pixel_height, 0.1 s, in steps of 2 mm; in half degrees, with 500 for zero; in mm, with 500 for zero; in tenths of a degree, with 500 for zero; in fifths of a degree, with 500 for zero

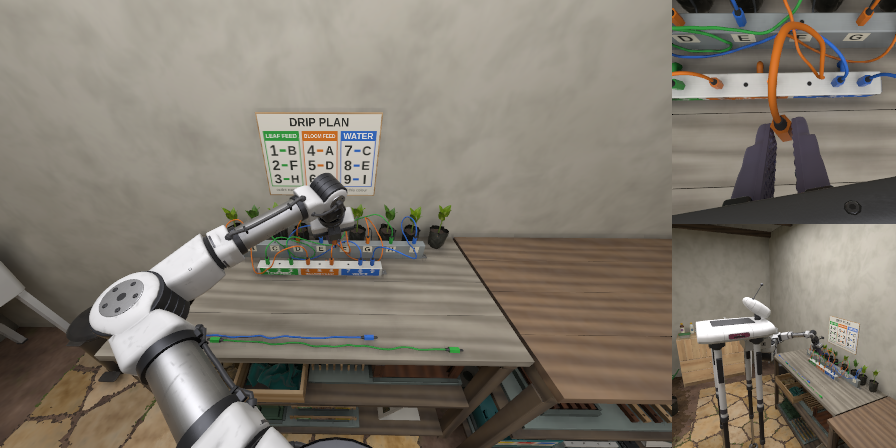R -6 417 531, 5 90 43, 98 -13 17, 15. Base. Head 0 34. Camera 1435, 0 56 83, 100 0 0

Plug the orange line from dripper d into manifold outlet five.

R319236499526513512485 B500500500 E501500
